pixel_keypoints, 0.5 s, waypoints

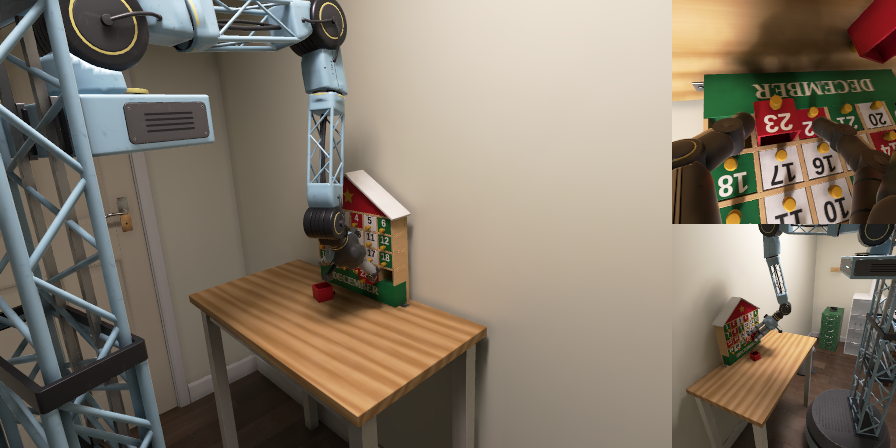R 71 140 1235, 36 52 78, -76 -32 57, 60, tips 0 -43 176, 30 125 157, 0 41 178, -30 125 157. Camera 562, -7 -97 -25

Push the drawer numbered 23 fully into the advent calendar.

R500533523525570520502553523t500499500i500499500m500500500r500499501
